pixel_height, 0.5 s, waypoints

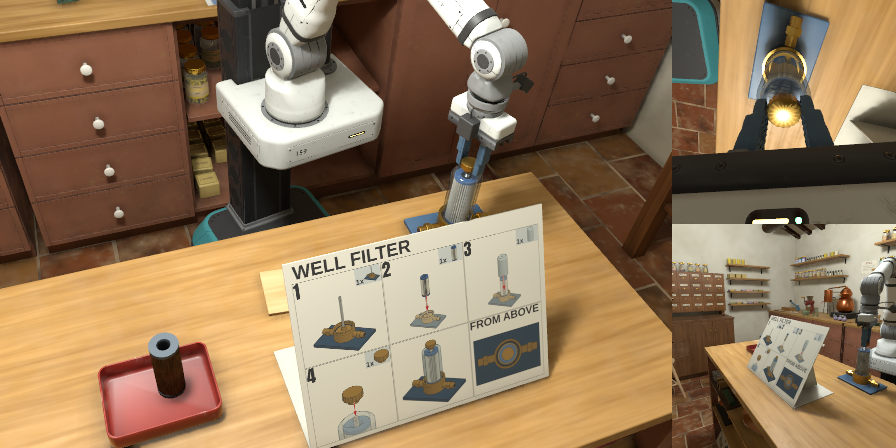R 294 773 959, 0 100 0, 63 0 -78, 31. Camera 956, 4 70 71, 100 -6 0

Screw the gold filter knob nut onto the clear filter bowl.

R470162185499630500469
